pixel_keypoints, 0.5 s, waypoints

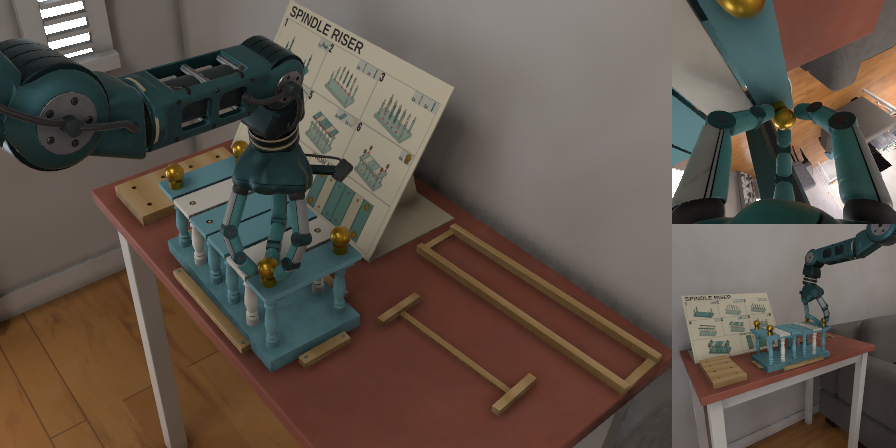R -86 49 900, -9 98 20, -14 18 -97, 27, tips 0 -22 152, 20 11 153, -17 10 153. Base. Camera 763, 1 -78 -62

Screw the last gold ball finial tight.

R389432477416559493445558505t500498500i501501499m495502500 B500500500
